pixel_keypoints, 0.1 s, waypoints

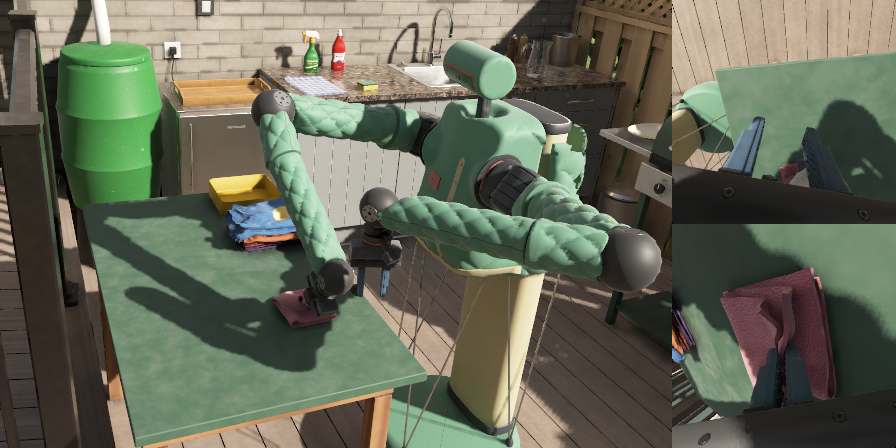R -65 215 1858, -31 41 86, 27 90 -34, 6. L 81 152 1585, -6 90 43, -99 -2 -10, 39. Base. Camera 1856, 7 -90 -44

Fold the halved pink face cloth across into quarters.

R489603500474615501477632500 L539528500521598499547598500 B500500500
